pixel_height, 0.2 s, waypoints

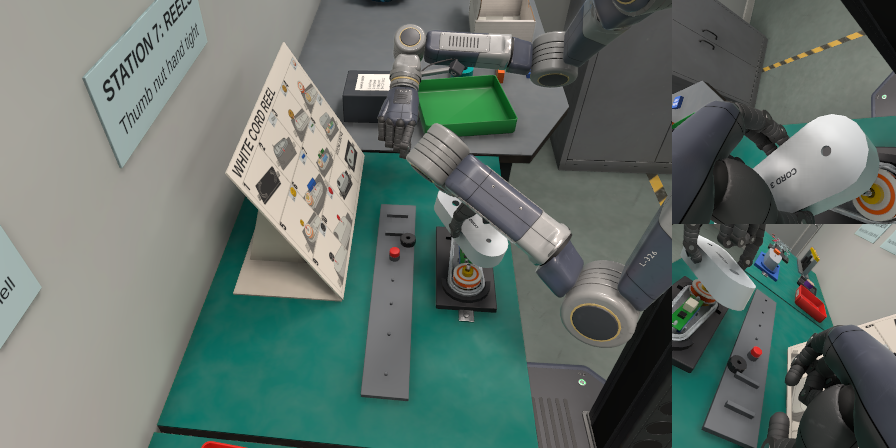R 102 671 900, -7 94 -34, -20 -34 -92, 14, tips 17 26 106, 17 68 108, 6 43 74, -10 40 66, -22 39 60. L 203 671 694, -10 98 15, -88 -2 -48, 55, tips 15 -11 124, 24 -82 125, 7 -80 125, -10 -42 56, -22 -42 51. Base. Camera 794, -4 69 73, 100 6 0

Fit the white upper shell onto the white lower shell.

R403156123500500500501t501499501i500500500m500501500r500500500l500500500 L472224120493526498485t501490499i500506500m500506499r500500500l500500500
